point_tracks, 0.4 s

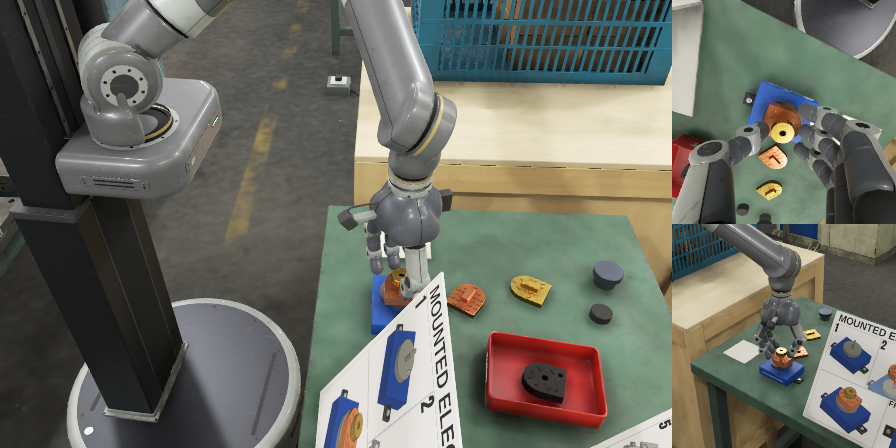R 102 76 933, 1 73 68, -25 -66 71, 39, tips 0 -32 177, 30 27 178, 0 30 179, -30 25 177. Base. Camera 1586, -2 -75 -66
0: (405.7, 214.6, 0.851)
1: (406.4, 284.7, 0.912)
2: (394.0, 258.1, 0.954)
3: (0.000, -0.032, 0.177)
4: (0.030, 0.027, 0.178)
5: (0.000, 0.030, 0.179)
6: (-0.030, 0.025, 0.177)
base: (0.000, 0.000, 0.000)

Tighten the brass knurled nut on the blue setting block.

0: (406.3, 214.3, 0.851)
1: (416.7, 279.4, 0.920)
2: (382.6, 264.1, 0.943)
3: (0.000, -0.033, 0.176)
4: (0.030, 0.030, 0.178)
5: (0.000, 0.031, 0.178)
6: (-0.030, 0.030, 0.178)
